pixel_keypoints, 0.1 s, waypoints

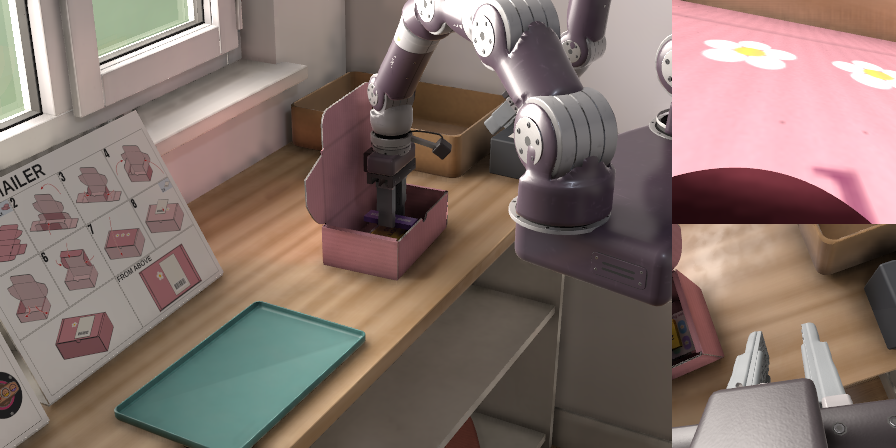R 290 -181 1982, -49 49 73, 66 -35 67, 30. L 96 -15 1928, 2 90 43, 46 -39 80, 29. Base. Camera 877, -2 -90 -44

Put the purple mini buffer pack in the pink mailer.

R703288500654352500669340500 L554396501560484500549499503 B500500500
